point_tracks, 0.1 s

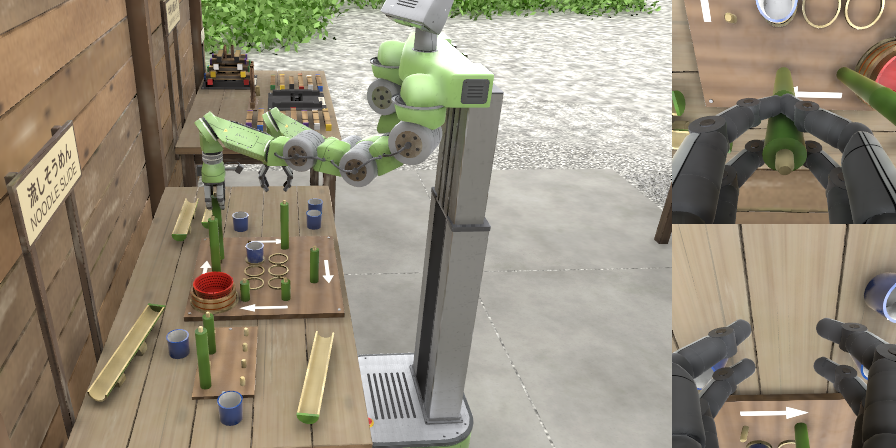R -222 -141 2290, -3 88 47, 100 -1 8, 51, tips 19 -33 147, 18 34 146, -18 34 146, -18 -34 147. L -372 -57 1920, -2 88 47, 8 47 -88, 0, tips 20 2 145, 18 -7 145, -18 -5 144, -18 5 145. Base. Camera 1086, 3 -88 -47
0: (274.5, 154.7, 2.234)
1: (265.4, 185.1, 2.287)
2: (284.7, 185.0, 2.293)
3: (0.019, -0.033, 0.147)
4: (0.018, 0.034, 0.146)
5: (-0.018, 0.034, 0.146)
6: (-0.018, -0.034, 0.147)
10: (212.5, 168.9, 1.863)
11: (214.8, 206.1, 1.911)
12: (215.4, 203.2, 1.929)
13: (0.020, 0.002, 0.145)
14: (0.018, -0.007, 0.145)
15: (-0.018, -0.005, 0.144)
16: (-0.018, 0.005, 0.145)
base: (0.000, 0.000, 0.000)

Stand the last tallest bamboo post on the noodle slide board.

0: (274.6, 154.8, 2.234)
1: (265.4, 185.1, 2.287)
2: (284.8, 185.0, 2.293)
10: (212.9, 172.8, 1.869)
11: (215.2, 209.8, 1.917)
12: (215.8, 206.9, 1.934)
13: (0.019, -0.023, 0.127)
14: (0.018, 0.029, 0.118)
15: (-0.018, 0.032, 0.117)
16: (-0.018, -0.033, 0.116)
